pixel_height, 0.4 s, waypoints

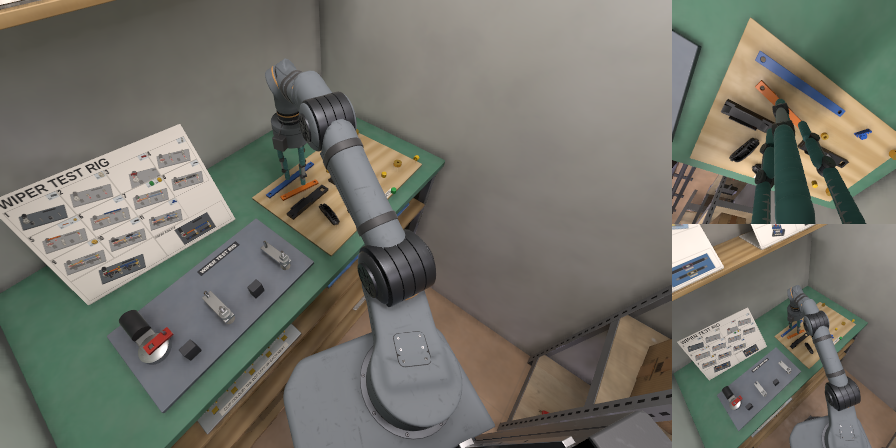R -120 652 694, 0 100 -1, -58 1 81, 47. Camera 732, 0 79 61, 100 0 0

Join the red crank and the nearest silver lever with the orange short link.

R298185024501501500500
